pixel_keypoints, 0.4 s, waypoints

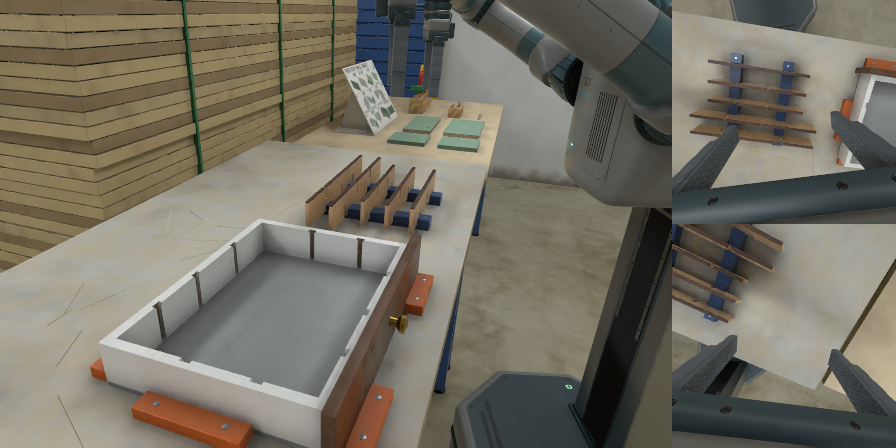R 245 -354 1224, -2 91 41, 6 -41 91, 128. L 116 -273 921, -2 91 41, -6 41 -91, 128. Base. Camera 426, 1 -91 -42

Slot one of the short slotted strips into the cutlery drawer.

R596222491595303492588291492 L560194489558304490554286491 B493484485
